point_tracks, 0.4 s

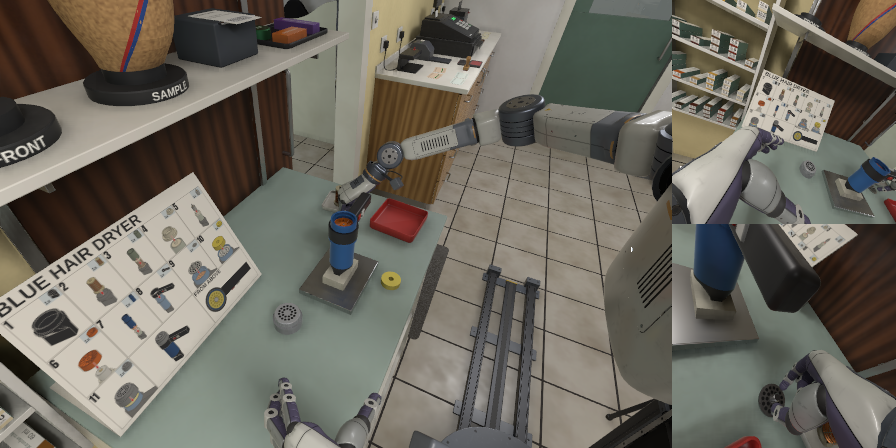R 45 -14 1043, -3 77 64, -97 13 -20, 10, tips 15 30 124, 16 65 125, 7 45 63, -10 43 56, -22 42 51. L -10 219 447, 8 -17 98, 99 9 -6, 96, tips 15 12 123, 21 -106 124, 4 -106 125, -13 -107 122, -28 -104 102. Base. Camera 688, 3 -77 -64
0: (352.7, 184.2, 0.966)
1: (355.2, 217.5, 1.046)
2: (345.4, 218.8, 1.040)
3: (0.015, 0.030, 0.124)
4: (0.016, 0.065, 0.125)
5: (0.007, 0.045, 0.063)
6: (-0.010, 0.043, 0.056)
7: (-0.022, 0.042, 0.051)
10: (313.9, 478.6, 0.329)
11: (372.6, 400.6, 0.444)
12: (282.2, 389.3, 0.451)
13: (0.015, 0.012, 0.123)
14: (0.021, -0.106, 0.124)
15: (0.004, -0.106, 0.125)
16: (-0.013, -0.107, 0.122)
17: (-0.028, -0.104, 0.102)
base: (0.000, 0.000, 0.000)

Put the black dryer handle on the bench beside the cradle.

0: (354.4, 156.3, 0.897)
1: (364.6, 193.2, 0.982)
2: (338.3, 196.5, 0.966)
3: (0.015, -0.002, 0.124)
4: (0.015, 0.095, 0.126)
5: (0.007, 0.043, 0.073)
6: (-0.010, 0.042, 0.064)
7: (-0.021, 0.039, 0.058)
10: (314.4, 478.9, 0.329)
11: (372.9, 400.8, 0.443)
12: (282.5, 389.4, 0.451)
